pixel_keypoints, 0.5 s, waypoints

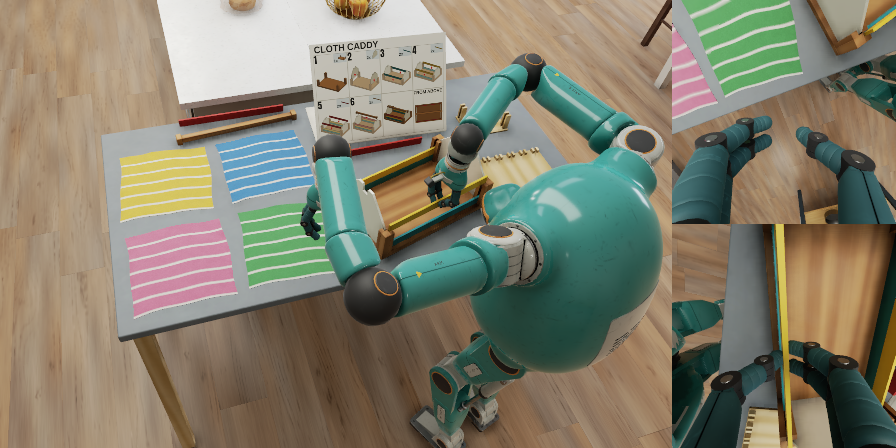R 271 -60 1509, -11 56 82, -55 -72 42, 0, tips 0 -7 145, 12 10 146, -12 10 146. L -20 16 1266, -5 63 77, 99 12 -3, 26, tips 0 22 145, 12 -21 146, -12 -21 147. Base. Camera 2090, 5 -64 -77

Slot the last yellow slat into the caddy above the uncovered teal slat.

R614422503t500521488i500480490m500481491 L492455500501511500477508500t500500500i500500500m500500500 B500500500
